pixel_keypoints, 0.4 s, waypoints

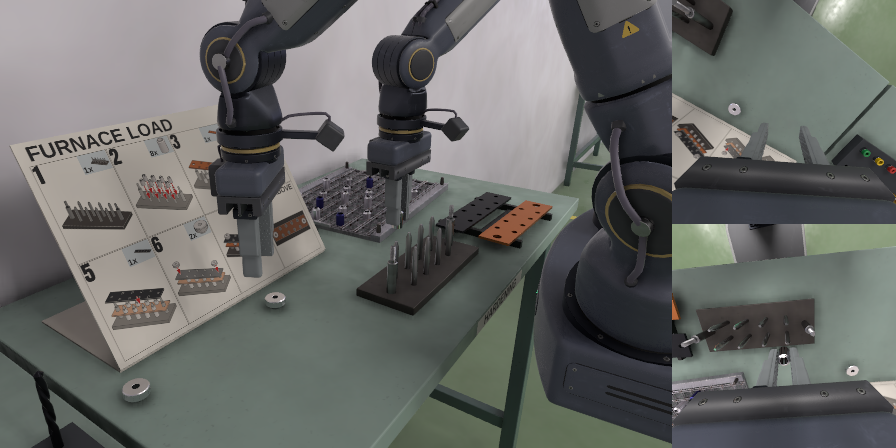R 94 -15 796, 1 92 39, -58 32 -74, 16. L -91 37 611, 1 92 39, -13 39 -91, 44. Base. Camera 418, -1 -92 -39

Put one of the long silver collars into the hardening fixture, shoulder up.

R564383499564495491557501506 L415398500 B500500500
